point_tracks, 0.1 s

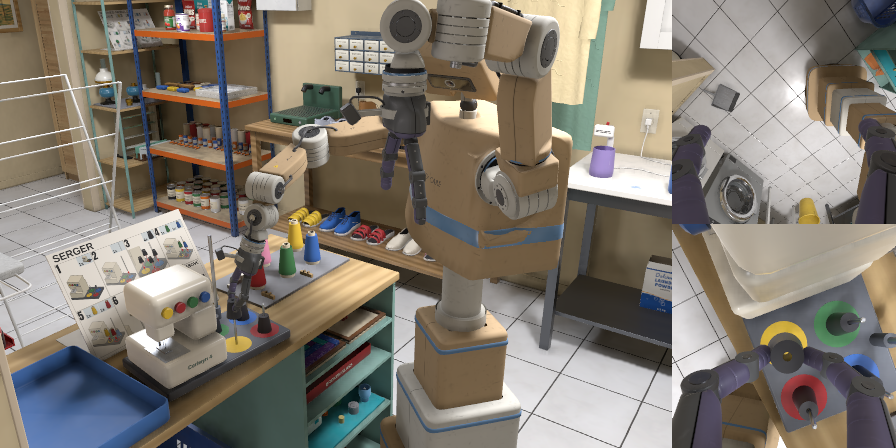R -256 199 1557, -32 92 22, -39 -34 85, 23, tips 0 -18 145, 0 22 146. L 95 -40 888, 2 93 37, -23 -36 91, 126, tips 0 75 146, 0 -74 147. Base. Camera 906, -2 -93 -37
0: (246.9, 258.6, 1.531)
1: (235.5, 305.9, 1.539)
2: (231.1, 298.3, 1.575)
3: (0.000, -0.018, 0.145)
4: (0.000, 0.022, 0.146)
10: (402.8, 112.1, 0.843)
11: (385.5, 180.3, 0.954)
12: (419.0, 212.9, 0.822)
13: (0.000, 0.075, 0.146)
14: (0.000, -0.074, 0.147)
base: (0.000, 0.000, 0.000)

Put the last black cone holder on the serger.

0: (247.5, 263.4, 1.536)
1: (235.3, 309.2, 1.551)
2: (232.5, 304.2, 1.574)
3: (0.000, 0.011, 0.130)
4: (0.000, -0.022, 0.120)
10: (402.8, 112.1, 0.843)
11: (385.4, 180.4, 0.954)
12: (418.9, 212.8, 0.822)
